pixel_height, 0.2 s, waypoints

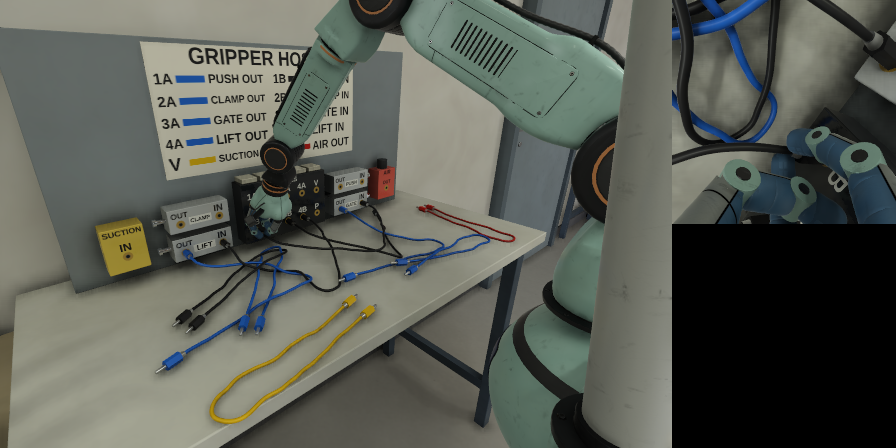R -182 354 814, -29 89 35, -57 -45 69, 18, tips 0 29 102, 10 5 147, -10 5 147. Base. Camera 413, 0 37 93, 100 1 0

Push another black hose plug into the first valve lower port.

R264233058500501500484t500499497i483497493m517496492 B500500500
